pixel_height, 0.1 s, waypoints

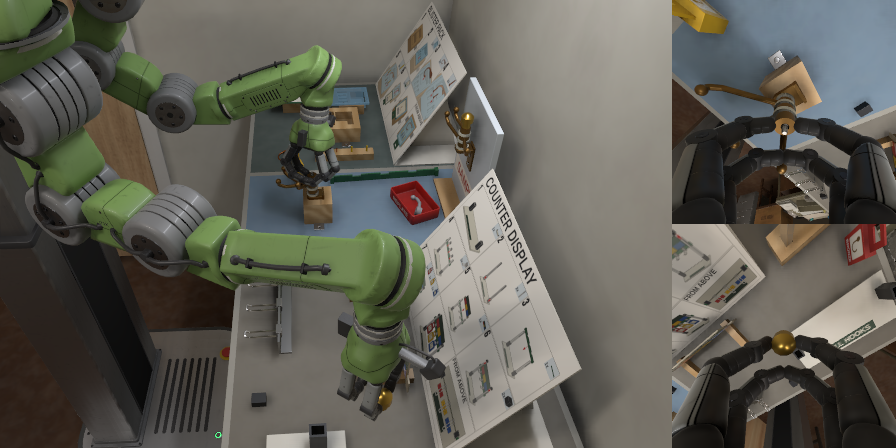R 51 698 399, 0 100 0, -53 0 -85, 21, tips 18 -18 146, 18 19 146, -18 6 142, -18 -6 142. L -62 774 951, -11 98 -19, 87 0 -50, 16, tips 18 17 130, 18 -16 130, -18 -6 127, -18 5 127. Base. Camera 887, 0 69 73, 100 0 0

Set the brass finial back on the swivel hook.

R371389189500500500486t500518493i500476489m500491495r500509495 L307182111502500500486t500492496i500513493m500506497r500494496 B500500500
